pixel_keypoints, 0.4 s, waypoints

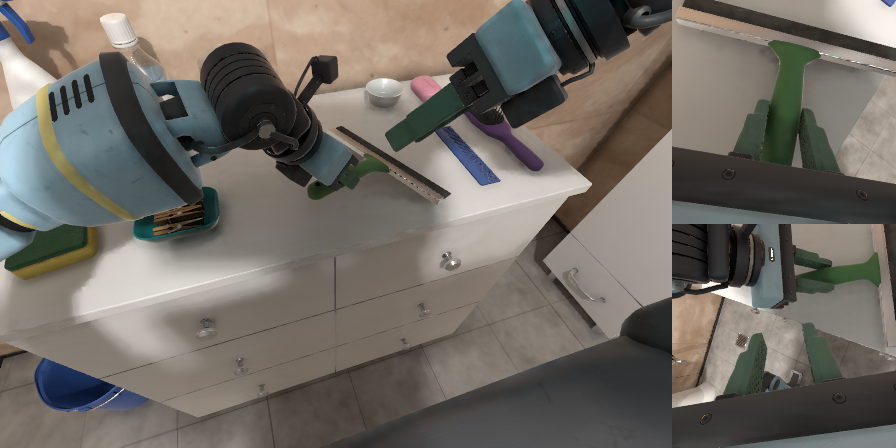R 74 -90 300, -61 34 71, 61 -37 70, 36. L 9 -75 467, 43 19 88, 68 58 -46, 30. Camera 1232, 0 -63 -78

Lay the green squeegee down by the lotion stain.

R710220500561369500586355500 L492352679536405637529395609
